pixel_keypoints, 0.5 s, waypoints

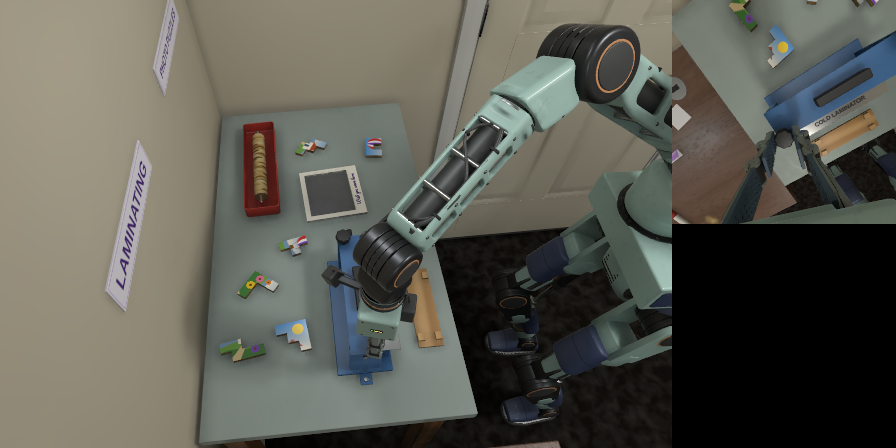R 71 203 821, 2 58 82, 20 -80 56, 28. Base. Camera 925, -2 -58 -82

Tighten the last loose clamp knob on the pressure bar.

R543627500530676512549666487 B500501500
